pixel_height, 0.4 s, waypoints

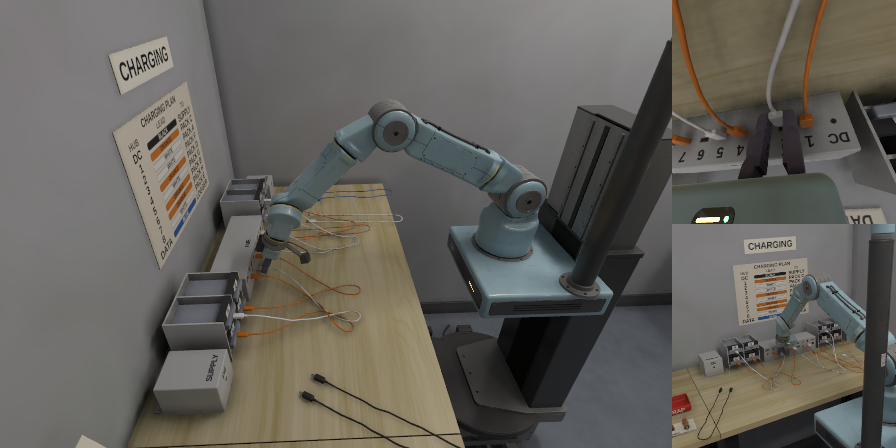R -207 652 804, -38 93 0, 3 1 -100, 14. Base. Camera 707, -1 54 84, 100 2 0

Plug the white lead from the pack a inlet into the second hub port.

R262266056500499500486 B500500500
